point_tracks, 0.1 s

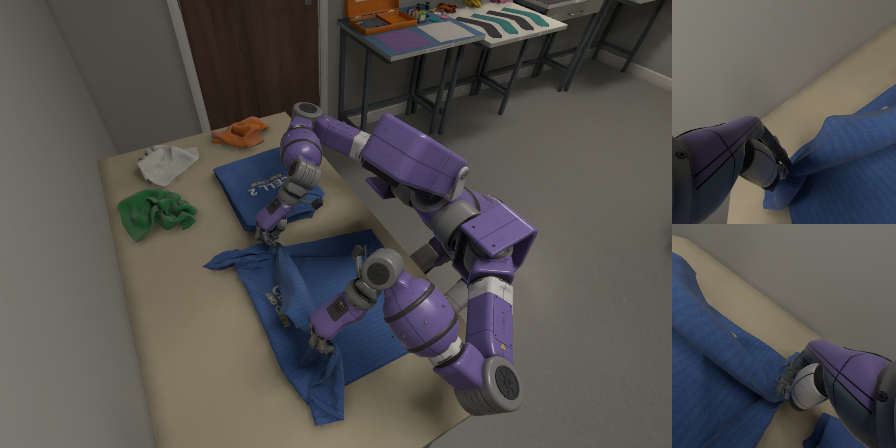R -175 50 1094, -4 70 72, -87 32 -36, 0, tips 10 55 118, 22 52 124, 4 62 127, -11 47 119. L -19 242 828, -4 70 72, 88 -32 36, 0, tips 11 -49 120, 19 -58 125, 3 -57 126, -12 -51 122. Base. Camera 1697, 2 -69 -73
0: (270.0, 210.1, 1.008)
1: (276.7, 239.4, 1.097)
2: (270.1, 241.7, 1.090)
3: (0.010, 0.055, 0.118)
4: (0.022, 0.052, 0.124)
5: (0.004, 0.062, 0.127)
6: (-0.011, 0.047, 0.119)
10: (327.7, 305.3, 0.742)
11: (330.2, 333.7, 0.832)
12: (322.0, 337.7, 0.825)
13: (0.011, -0.049, 0.120)
14: (0.019, -0.058, 0.125)
15: (0.003, -0.057, 0.126)
16: (-0.012, -0.051, 0.122)
base: (0.000, 0.000, 0.000)

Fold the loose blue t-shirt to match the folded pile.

0: (270.4, 209.8, 1.007)
1: (277.0, 239.1, 1.096)
2: (270.4, 241.5, 1.089)
3: (0.020, 0.075, 0.105)
4: (0.020, 0.035, 0.115)
5: (0.004, 0.046, 0.120)
10: (328.2, 305.1, 0.742)
11: (330.6, 333.5, 0.832)
12: (322.4, 337.5, 0.824)
13: (0.020, -0.074, 0.105)
14: (0.020, -0.036, 0.115)
15: (0.005, -0.046, 0.120)
base: (-0.003, 0.000, 0.000)
